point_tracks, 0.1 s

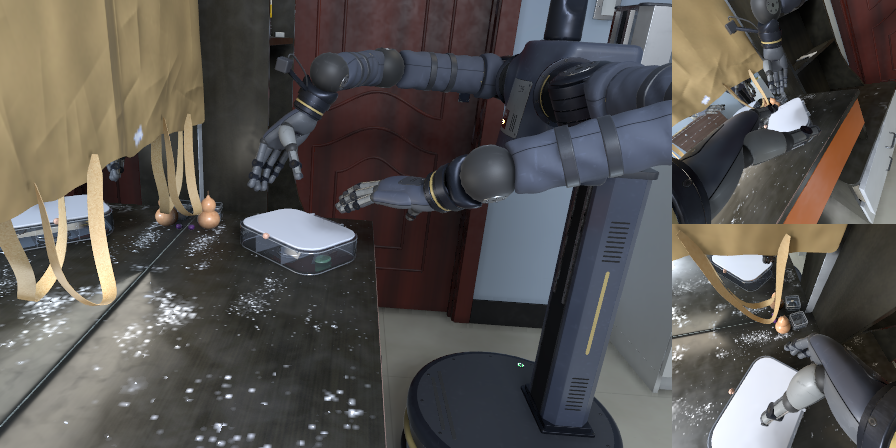R -115 -87 982, -6 97 -22, -78 9 61, 96, tips 15 -12 123, 21 106 124, 4 106 125, -13 107 122, -28 104 102. L 83 12 838, -25 73 64, 70 59 -40, 75, tips 74 -47 111, 30 -134 107, 5 -139 115, -17 -128 113, -35 -111 98. Camera 621, 6 -94 -34
0: (279.5, 118.1, 1.009)
1: (296.8, 172.4, 0.946)
2: (253.0, 181.5, 1.018)
3: (0.015, -0.012, 0.123)
4: (0.021, 0.106, 0.124)
5: (0.004, 0.106, 0.125)
6: (-0.013, 0.107, 0.122)
7: (-0.028, 0.104, 0.102)
10: (412.2, 171.5, 0.761)
11: (408.9, 248.5, 0.819)
12: (365.1, 213.6, 0.857)
13: (0.074, -0.047, 0.111)
14: (0.030, -0.134, 0.107)
15: (0.005, -0.139, 0.115)
16: (-0.017, -0.128, 0.113)
17: (-0.035, -0.111, 0.098)

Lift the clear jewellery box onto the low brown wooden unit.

0: (279.5, 118.1, 1.009)
1: (296.8, 172.4, 0.946)
2: (253.0, 181.4, 1.018)
10: (412.1, 171.5, 0.761)
11: (402.0, 243.1, 0.824)
12: (371.4, 218.6, 0.851)
13: (0.070, -0.086, 0.089)
14: (0.033, -0.143, 0.097)
15: (0.006, -0.155, 0.100)
16: (-0.023, -0.145, 0.096)
17: (-0.048, -0.122, 0.084)
